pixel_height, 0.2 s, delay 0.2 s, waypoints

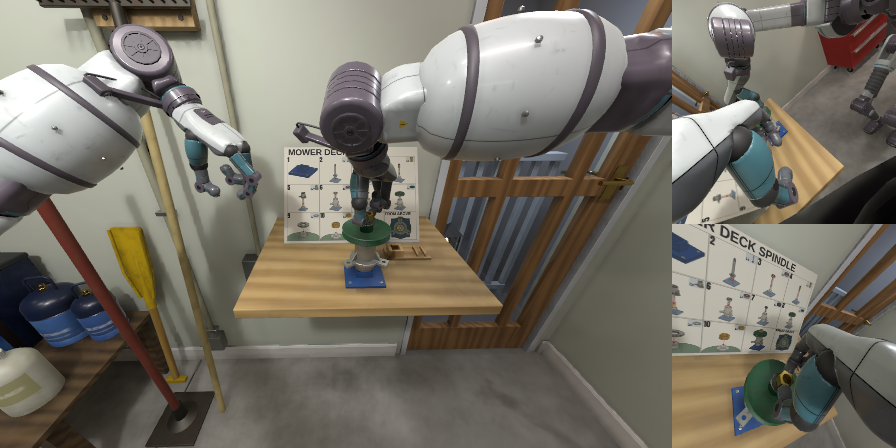R 75 223 441, 0 100 2, 60 -2 80, 7, tips 24 37 133, 27 75 135, 9 54 81. L -210 161 419, 0 100 1, -97 0 23, 24, tips 24 -28 133, 25 -89 135, 9 -54 93. Camera 380, 0 47 88, 100 0 0

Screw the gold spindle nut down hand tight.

R367220157499608498493t501507497i501492497m500502497 L230197219500500500501t500501500i500500500m500500500
